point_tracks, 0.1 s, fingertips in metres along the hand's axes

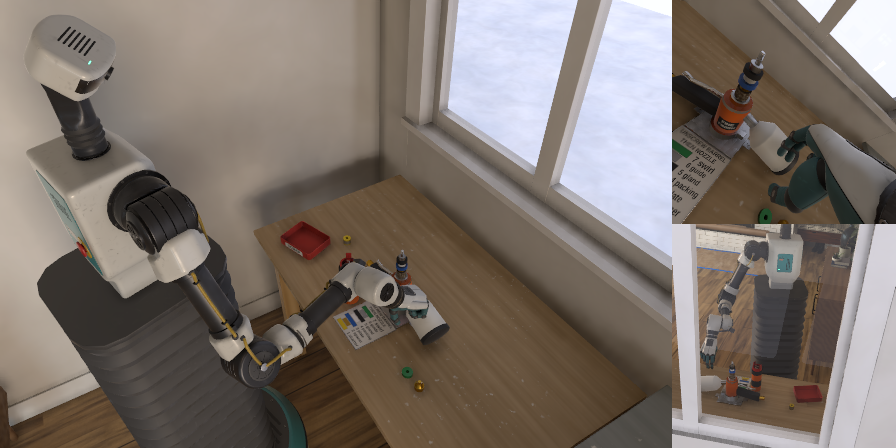R 180 236 1330, 6 74 66, 85 -38 36, 39, tips 15 20 124, 24 74 125, 6 74 125, -10 41 64, -22 39 59. Base. Camera 1213, -5 -75 -66
0: (406.9, 283.9, 1.250)
1: (395.9, 320.3, 1.319)
2: (414.4, 310.0, 1.341)
3 thumb: (0.015, 0.020, 0.124)
4 index: (0.024, 0.074, 0.125)
5 middle: (0.006, 0.074, 0.125)
6 ring: (-0.010, 0.041, 0.064)
7 little: (-0.022, 0.039, 0.059)
base: (0.000, 0.000, 0.000)

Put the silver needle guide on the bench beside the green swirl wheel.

0: (406.4, 258.5, 1.250)
1: (395.2, 296.2, 1.320)
2: (414.0, 286.3, 1.341)
4 index: (0.024, 0.075, 0.125)
5 middle: (0.006, 0.075, 0.125)
6 ring: (-0.010, 0.041, 0.065)
7 little: (-0.021, 0.039, 0.059)
